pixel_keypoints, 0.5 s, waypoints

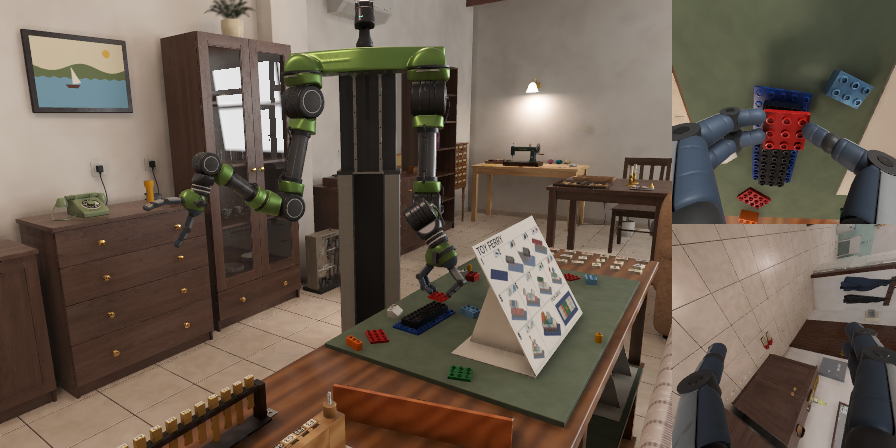R -528 4 1492, -66 64 -40, -44 -76 -48, 126, tips 0 -75 146, 12 74 147, -12 74 147. L 295 201 1374, 2 98 21, 77 12 -63, 35, tips 0 27 130, 12 -26 131, -12 -26 131. Base. Camera 1350, -3 -98 -20

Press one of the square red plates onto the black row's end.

R358465500343527500314473500i500500500m500500500 L599549500607612503594607497t500496499i500504498m500504498 B500500500
